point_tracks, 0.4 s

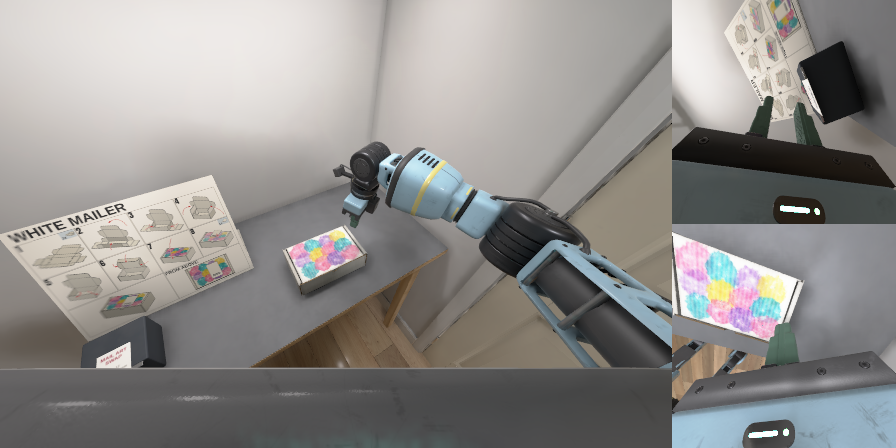R 54 -4 652, -11 64 76, 51 -62 60, 0. L -411 312 390, -26 -66 70, -59 69 43, 30. Base. Head 0 47. Camera 618, 0 -68 -73
0: (361.7, 190.7, 0.560)
1: (351.9, 223.8, 0.646)
2: (355.1, 219.5, 0.658)
10: (56.8, 510.0, 0.306)
11: (97.3, 407.1, 0.401)
12: (101.2, 397.3, 0.379)
base: (0.000, 0.000, 0.000)
head: (-0.001, 0.821)

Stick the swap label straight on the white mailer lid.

0: (361.3, 190.1, 0.561)
1: (351.9, 223.4, 0.646)
2: (355.0, 219.1, 0.658)
10: (51.8, 515.7, 0.304)
11: (93.5, 410.7, 0.398)
12: (97.2, 401.2, 0.377)
